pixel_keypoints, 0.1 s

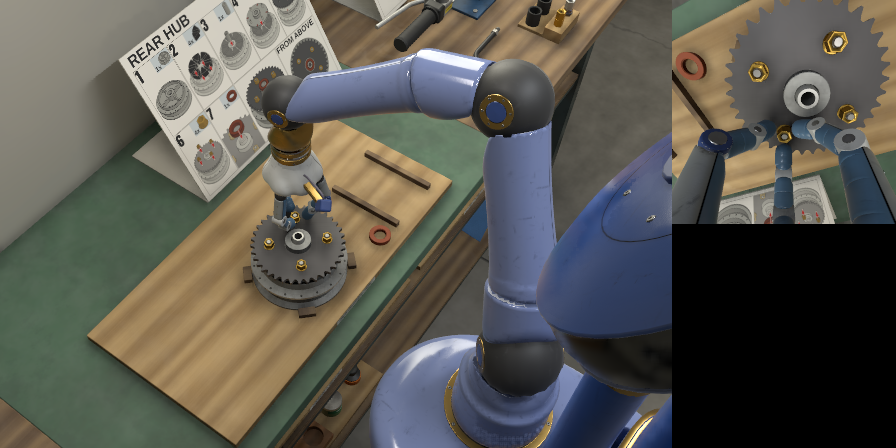R -66 -18 1314, 0 59 81, -100 4 -3, 20, tips 0 -18 147, 16 9 146, -16 9 147. Camera 1157, 0 -60 -80

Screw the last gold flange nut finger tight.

R455410501468475504449488496i500500500m500500500
